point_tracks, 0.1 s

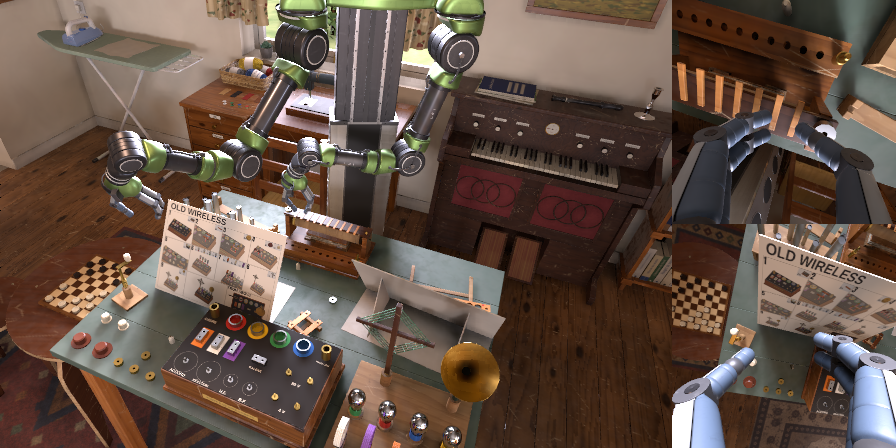R -523 -32 1223, 12 58 81, 99 -5 -12, 65, tips 0 -42 145, 12 40 146, -12 41 147. L -127 -57 1605, 13 78 61, -97 -2 24, 26, tips 0 21 145, 12 -22 147, -12 -22 147. Base. Camera 1133, 3 -77 -64
0: (120.1, 182.3, 1.126)
1: (127.8, 211.8, 1.228)
2: (157.3, 210.3, 1.218)
3: (0.000, -0.042, 0.145)
4: (0.012, 0.040, 0.146)
5: (-0.012, 0.041, 0.147)
10: (292.9, 178.7, 1.532)
11: (293.2, 207.0, 1.611)
12: (305.4, 207.2, 1.600)
13: (0.000, 0.021, 0.145)
14: (0.012, -0.022, 0.147)
15: (-0.012, -0.022, 0.147)
base: (0.000, 0.000, 0.000)

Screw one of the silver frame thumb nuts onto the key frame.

0: (119.8, 182.5, 1.126)
1: (127.4, 212.0, 1.228)
2: (157.2, 210.5, 1.218)
4: (0.012, 0.041, 0.146)
10: (288.2, 181.3, 1.519)
11: (288.6, 209.7, 1.598)
12: (301.3, 209.9, 1.586)
13: (0.000, 0.022, 0.145)
15: (-0.012, -0.021, 0.147)
